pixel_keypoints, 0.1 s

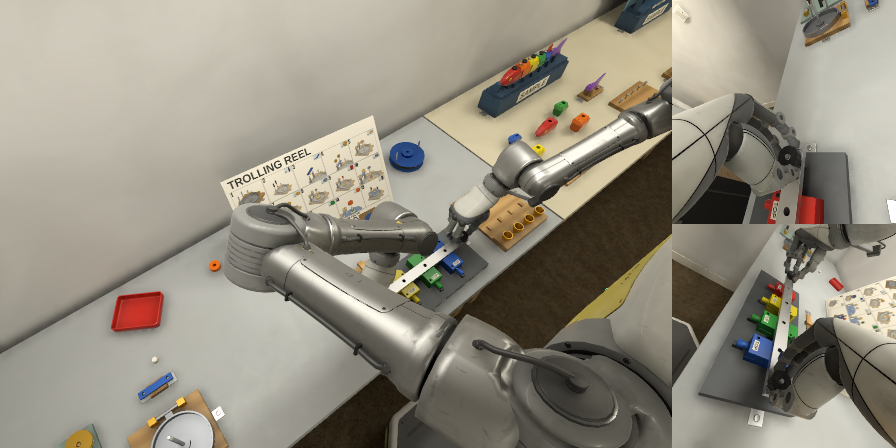R 329 28 1060, 2 59 81, -91 34 -23, 23, tips 15 29 134, 25 68 135, 7 68 135, -11 44 64. L 64 196 942, 1 59 81, 35 -76 55, 19, tips 15 -29 134, 33 -63 134, 5 -65 135, -12 -46 60. Base. Camera 952, -1 -58 -81

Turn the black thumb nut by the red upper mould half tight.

R636472500629513497618515504t504539483i497480492m498479490r500501497 L528588500527617496524630504t501460482i488523489m501517492r500500500 B500500500
